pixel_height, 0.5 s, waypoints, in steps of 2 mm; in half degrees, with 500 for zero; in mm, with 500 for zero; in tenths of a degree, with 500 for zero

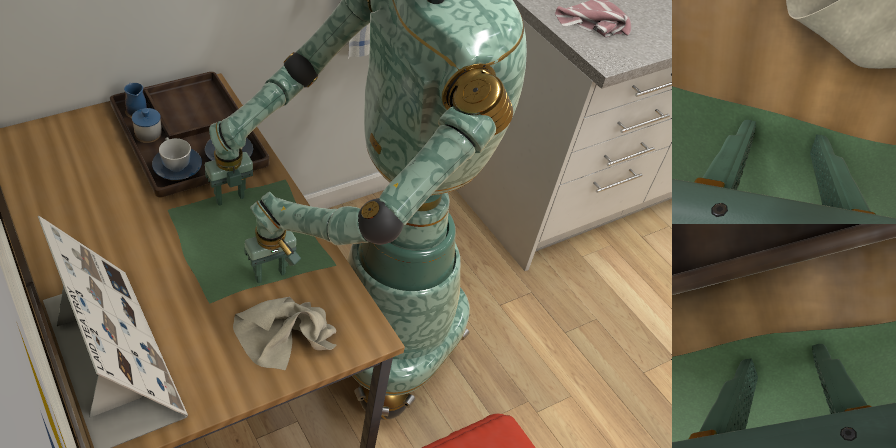R -179 1528 1508, 0 100 0, 90 0 44, 50. L -62 1528 1258, 0 100 0, -90 0 -44, 50. Base. Camera 2301, 5 73 68, 100 -6 0

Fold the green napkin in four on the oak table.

R229196386499501501481 L269273385500500502490 B500500501
